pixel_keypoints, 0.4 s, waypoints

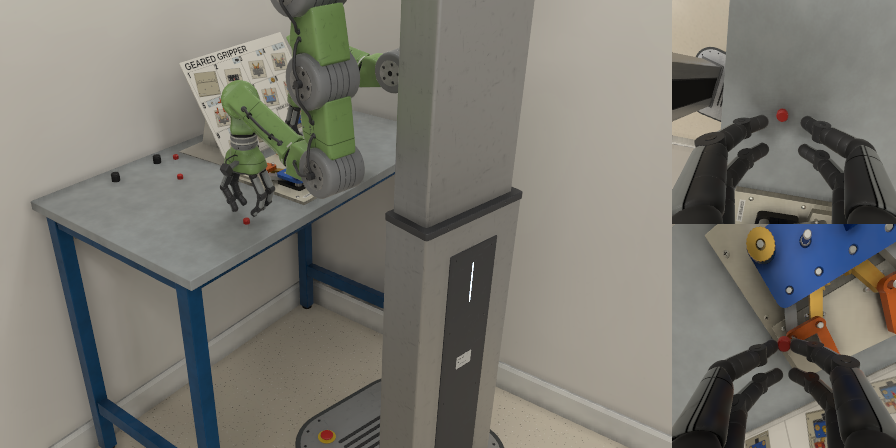R -80 -240 1914, 1 88 48, -92 19 -33, 12, tips 18 -13 147, 18 15 147, -18 12 146, -18 -9 146. L -202 -43 1622, 0 88 48, -90 -21 39, 35, tips 18 26 146, 18 -25 146, -18 -26 147, -18 25 146. Base. Camera 776, -1 -88 -48

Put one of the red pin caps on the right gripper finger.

R466307499470369498463370500t500503499i500497499m500500500r500500500 L409400500403467499421473501t500500500i500499500m500500500r500500500 B500500500
